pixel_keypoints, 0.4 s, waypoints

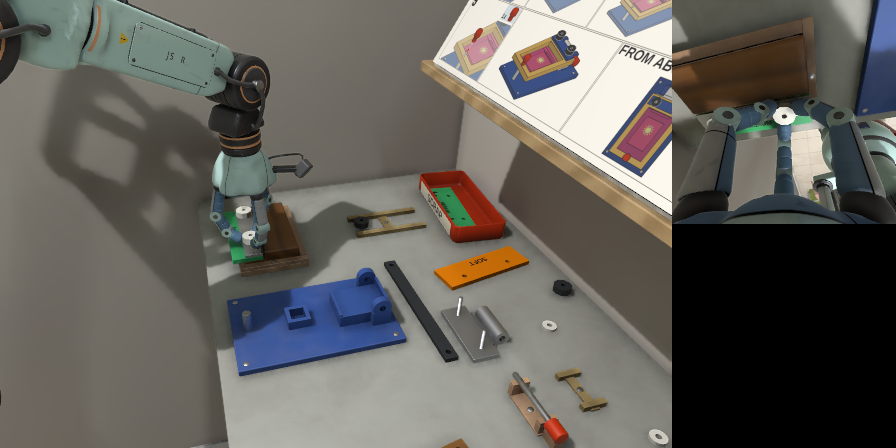R -137 17 868, 0 85 53, -44 48 -76, 20, tips 0 -17 146, 16 9 146, -16 10 146. Base. Camera 523, 0 -85 -53

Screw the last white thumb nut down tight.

R407414500421503504407525495t500495500i504503500m496502500 B500500500
